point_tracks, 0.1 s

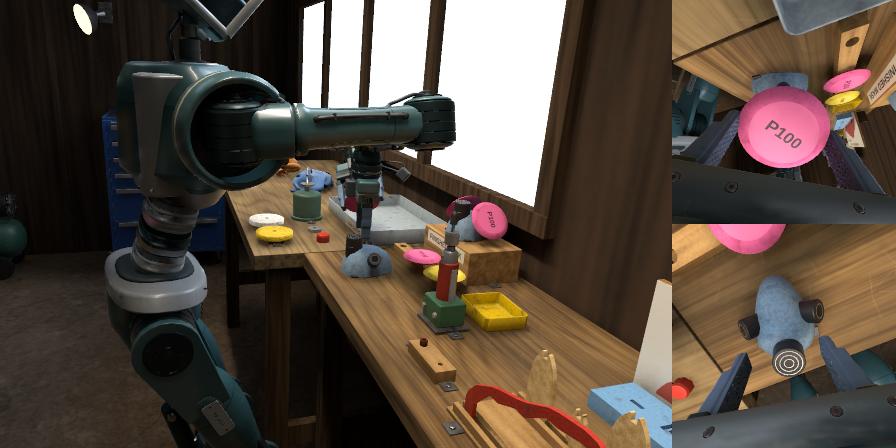R 63 10 1213, -4 96 29, 9 29 -95, 73. L 66 -61 1348, 7 82 -57, 94 -25 -23, 89. Base. Camera 466, 4 -96 -29
0: (365.0, 176.1, 1.179)
1: (359.4, 221.4, 1.258)
2: (365.0, 233.3, 1.169)
10: (356.3, 164.1, 1.416)
11: (381.3, 193.9, 1.335)
12: (340.8, 204.7, 1.360)
base: (0.000, 0.000, 0.000)

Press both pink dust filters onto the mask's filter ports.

0: (388.0, 175.8, 1.187)
1: (382.0, 219.3, 1.280)
2: (387.3, 234.5, 1.164)
10: (356.4, 164.2, 1.416)
11: (379.6, 194.5, 1.337)
12: (342.7, 204.3, 1.359)
